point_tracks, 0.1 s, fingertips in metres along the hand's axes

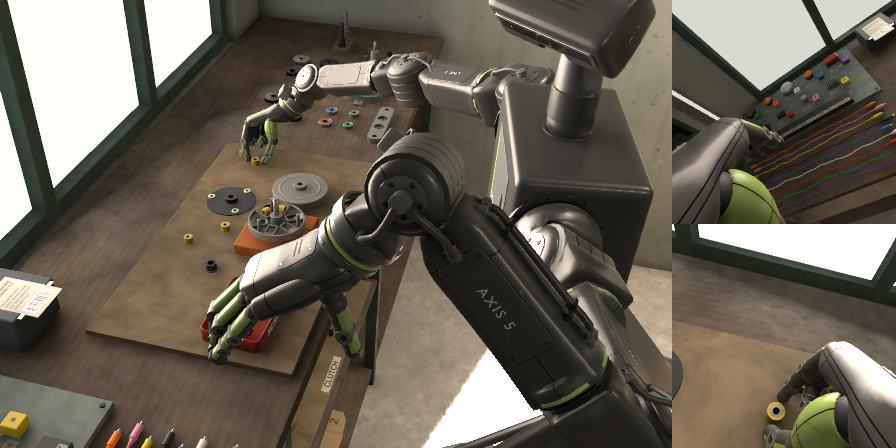R -185 -154 1802, -18 96 23, -91 -25 33, 13, tips 15 27 124, 15 67 126, 6 43 74, -10 41 66, -21 39 60. L -43 109 726, -1 81 59, 99 8 -9, 96, tips 15 12 123, 21 -106 124, 4 -106 125, -13 -107 122, -28 -104 102. Base. Camera 976, 1 -81 -59
0: (263.5, 105.4, 1.775)
1: (261.6, 158.3, 1.797)
2: (249.2, 155.2, 1.808)
3 thumb: (0.015, 0.027, 0.124)
4 index: (0.015, 0.067, 0.126)
5 middle: (0.006, 0.043, 0.074)
6 ring: (-0.010, 0.041, 0.066)
7 little: (-0.021, 0.039, 0.060)
10: (285.1, 237.7, 0.655)
11: (350.4, 345.6, 0.720)
12: (227.7, 333.9, 0.731)
13 thumb: (0.015, 0.012, 0.123)
14 index: (0.021, -0.106, 0.124)
15 middle: (0.004, -0.106, 0.125)
16 ring: (-0.013, -0.107, 0.122)
17 little: (-0.028, -0.104, 0.102)
base: (0.000, 0.000, 0.000)

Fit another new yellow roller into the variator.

0: (263.3, 106.1, 1.775)
1: (260.2, 158.6, 1.798)
2: (250.5, 156.2, 1.806)
3 thumb: (0.015, 0.032, 0.124)
4 index: (0.015, 0.061, 0.126)
6 ring: (-0.010, 0.041, 0.065)
10: (285.0, 237.8, 0.655)
11: (350.4, 345.5, 0.721)
12: (227.7, 334.0, 0.731)
